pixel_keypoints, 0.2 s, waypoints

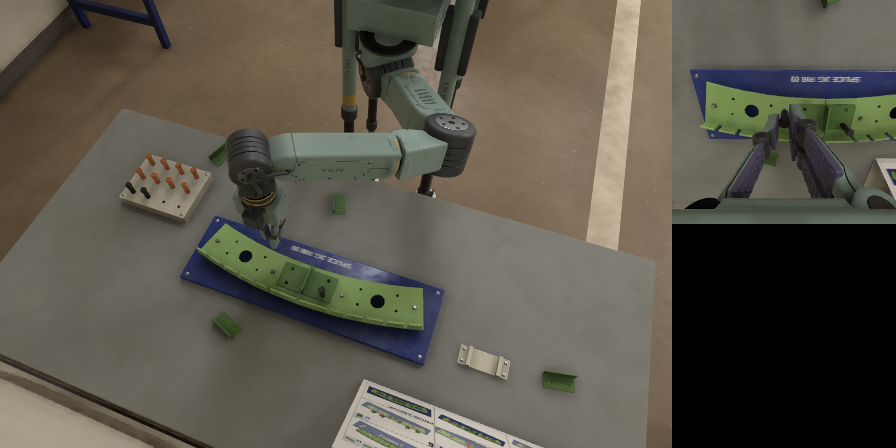R -130 20 941, 2 50 87, 94 30 -19, 12. Base. Camera 1823, -3 -50 -87

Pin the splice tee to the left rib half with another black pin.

R450484484451527486463534487 B500500500
